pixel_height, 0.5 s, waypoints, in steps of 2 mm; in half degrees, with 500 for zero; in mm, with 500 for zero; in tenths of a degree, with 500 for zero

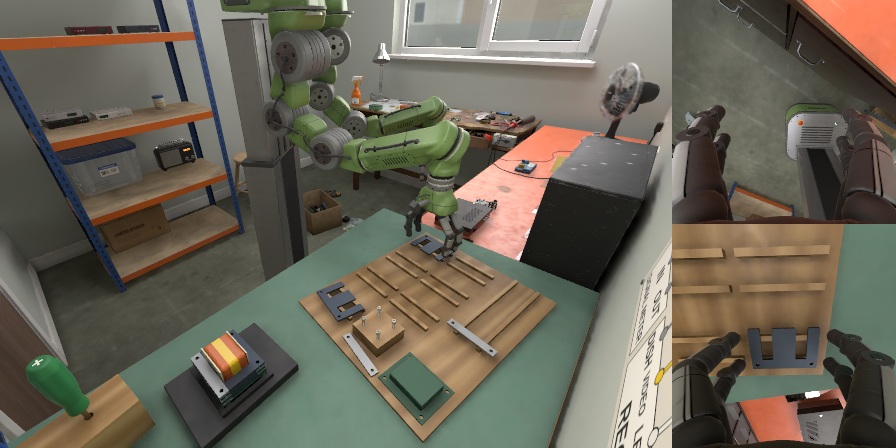R 231 471 659, 0 100 0, -60 0 80, 98, tips 18 -57 147, 18 56 147, -18 56 147, -18 -56 147. L 364 533 1239, 0 100 0, -21 0 -98, 126, tips 18 74 147, 18 -74 147, -18 -74 147, -18 74 147. Base. Camera 1378, -2 54 84, 100 3 0

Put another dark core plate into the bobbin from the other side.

R428246440500500500504t500498499i500502499m500502499r500498499 L425170423500500500500 B500500500
